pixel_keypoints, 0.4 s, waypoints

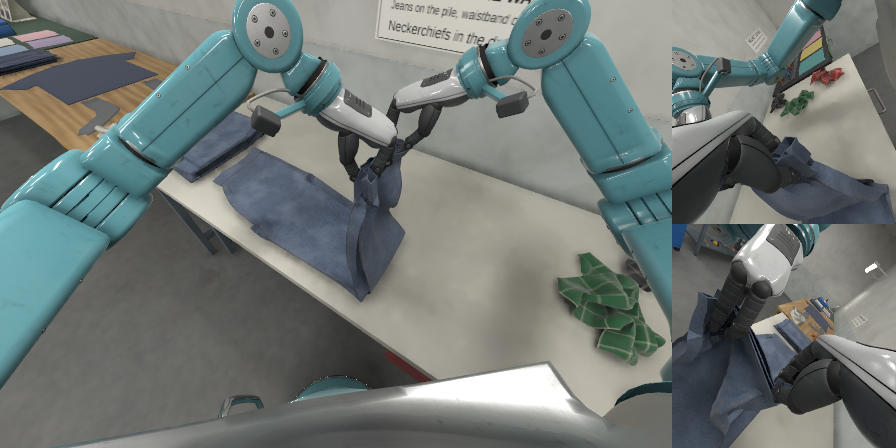R 119 -143 435, -10 57 82, -89 -41 18, 0, tips 17 45 122, 19 58 126, 4 53 124. L 51 -70 378, 10 62 78, -99 2 10, 0, tips 15 -35 125, 22 -49 125, 2 -47 126. Base. Head -8 52. Camera 1388, 0 -62 -79

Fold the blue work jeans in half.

R645246328602374372591368372t502522489i500478490m501494497 L576287300556428355574425353t503468485i497522489m503510494 B500500500
